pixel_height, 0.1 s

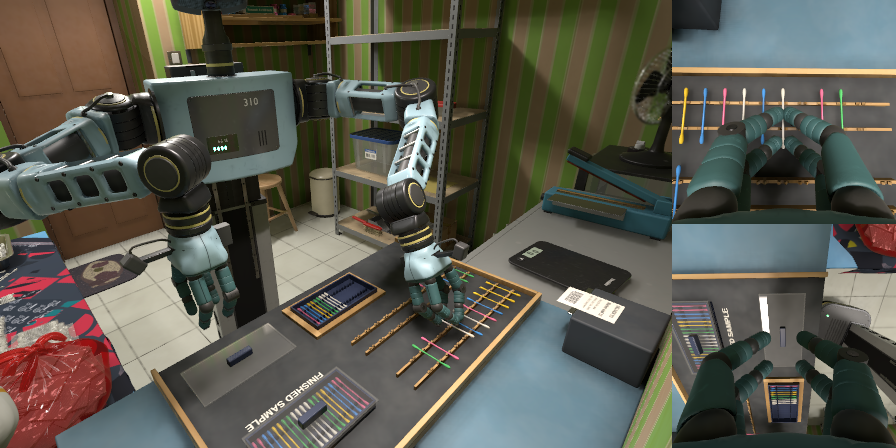R -205 347 455, 0 100 0, -68 0 73, 26, tips 19 -21 131, 19 21 131, -19 21 131, -19 -21 131. L 179 441 532, 34 86 -37, -73 0 -69, 0, tips 19 6 131, 19 -7 131, -19 -9 131, -19 8 132. Base. Camera 492, -2 43 90, 100 4 0

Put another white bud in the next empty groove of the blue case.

R208306145500500500501t500500500i500500500m500500500r500500500 L424299073504500504500t500496499i500505497m500505497r500496498 B500500500
